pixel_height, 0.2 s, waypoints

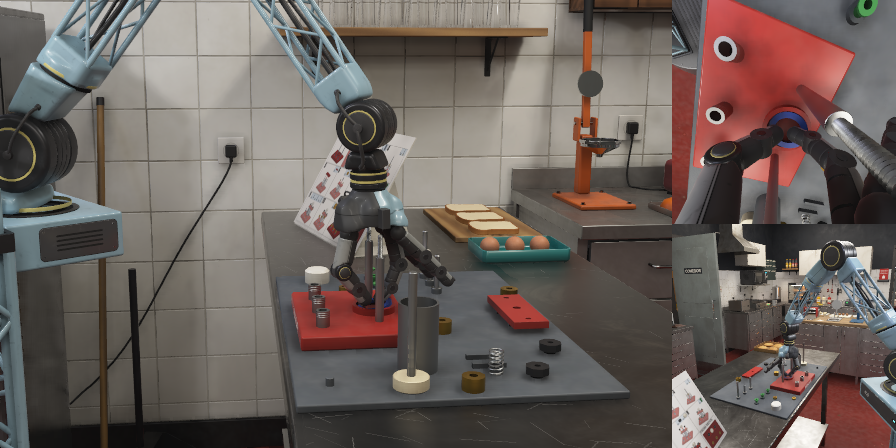R 59 400 1391, 3 100 1, 92 -3 38, 4, tips 0 -13 174, 30 127 155, 0 14 178, -30 127 155. Base. Camera 465, 0 20 98, 100 0 0

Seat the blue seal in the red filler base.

R373299054498500507511t500492503i500500500m500504501r500500500
